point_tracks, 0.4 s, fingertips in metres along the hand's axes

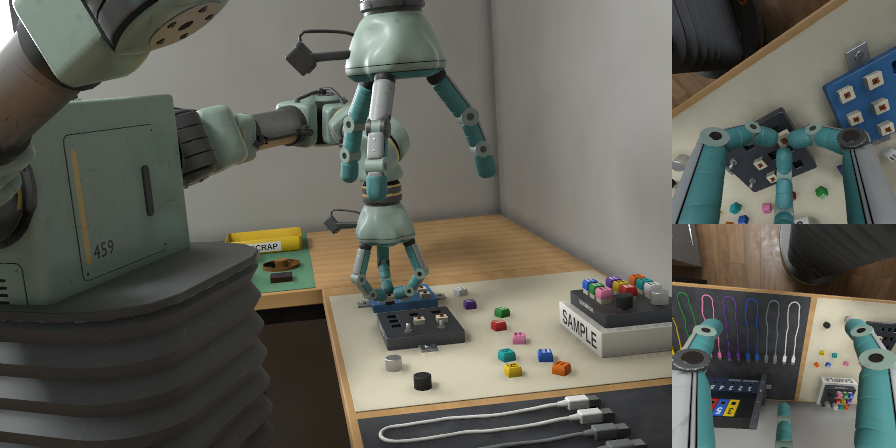R 65 -49 730, 8 98 18, 36 -20 91, 142, tips 0 -82 147, 71 41 147, -71 41 147. L 83 114 1175, 9 98 19, -7 -18 98, 14, tips 0 14 133, 14 -8 133, -13 -7 133. Base. Camera 374, -9 -98 -18
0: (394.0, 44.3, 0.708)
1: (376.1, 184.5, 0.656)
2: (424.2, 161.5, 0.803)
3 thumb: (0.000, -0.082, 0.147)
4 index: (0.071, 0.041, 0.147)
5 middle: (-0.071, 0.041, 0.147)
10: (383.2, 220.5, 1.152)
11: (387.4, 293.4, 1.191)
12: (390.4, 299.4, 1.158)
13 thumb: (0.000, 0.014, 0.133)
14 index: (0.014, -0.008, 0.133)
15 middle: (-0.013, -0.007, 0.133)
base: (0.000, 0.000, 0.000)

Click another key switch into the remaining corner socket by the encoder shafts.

10: (388.6, 235.1, 1.096)
11: (393.6, 312.7, 1.127)
12: (395.6, 316.7, 1.107)
13 thumb: (0.000, -0.002, 0.119)
14 index: (-0.010, 0.005, 0.111)
15 middle: (0.010, 0.005, 0.112)
